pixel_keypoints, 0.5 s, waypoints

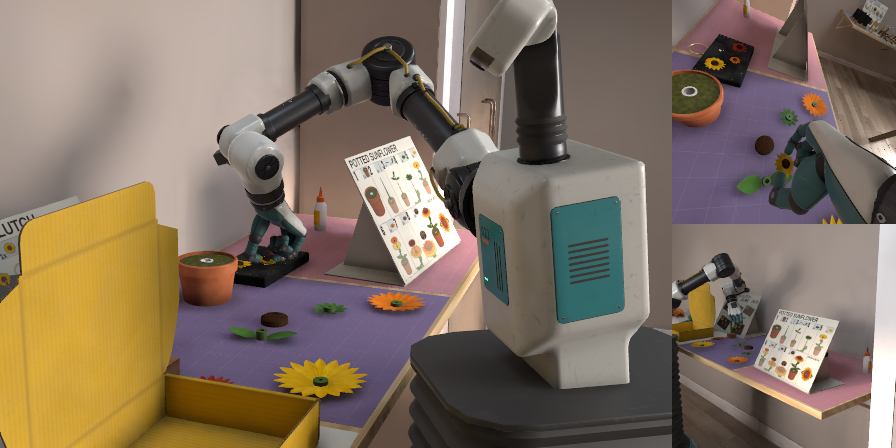R -127 73 1542, -28 93 22, 65 2 76, 16, tips 17 25 106, 18 68 108, 6 44 67, -10 41 60, -21 41 54. Base. Camera 573, 2 -97 -24

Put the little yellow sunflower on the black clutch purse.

R447465501422560502435559499t500501499i500497499m500500500r500500500l500500500 B472449499
